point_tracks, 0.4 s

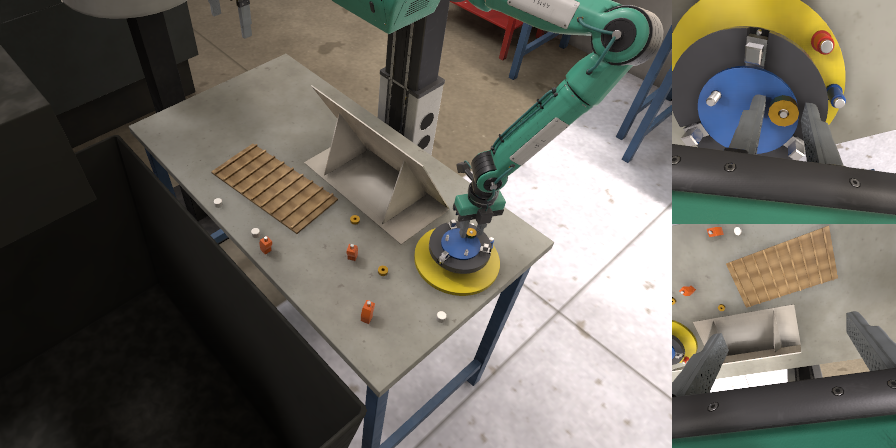R -229 -443 1193, 1 64 76, -65 -58 49, 110. L 342 18 1386, 0 65 76, 98 -15 13, 34. Base. Camera 2023, -1 -65 -76
0: (220.7, -36.3, 1.102)
1: (246.8, 31.4, 1.161)
2: (213.7, 7.7, 1.225)
10: (480.1, 197.5, 1.295)
11: (480.6, 228.3, 1.390)
12: (460.3, 231.6, 1.383)
base: (0.000, 0.000, 0.000)

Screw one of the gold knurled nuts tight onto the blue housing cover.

0: (220.8, -36.4, 1.102)
1: (246.8, 31.4, 1.161)
2: (213.7, 7.6, 1.226)
10: (480.1, 197.4, 1.295)
11: (474.2, 229.2, 1.388)
12: (466.7, 230.4, 1.385)
